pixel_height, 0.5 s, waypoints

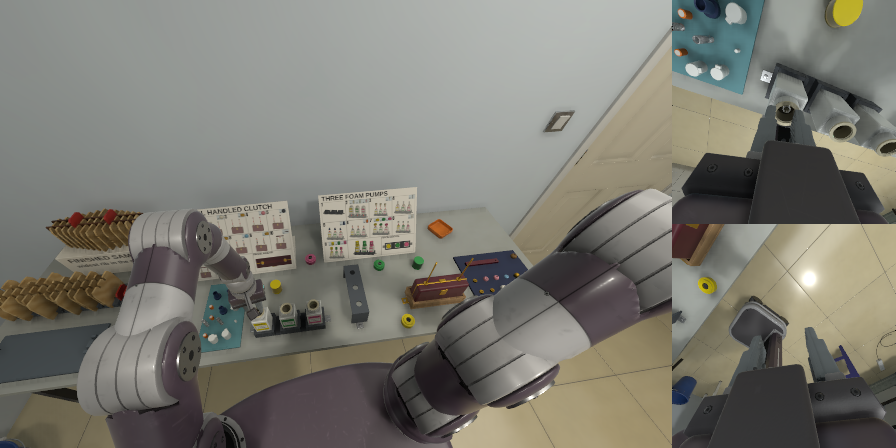R 436 610 204, 0 100 0, 90 0 -44, 53. L -260 761 347, 0 100 -1, 95 0 32, 22. Base. Camera 911, 0 73 69, 100 0 0

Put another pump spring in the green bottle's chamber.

R519338302 L225308136500495500500 B500500500
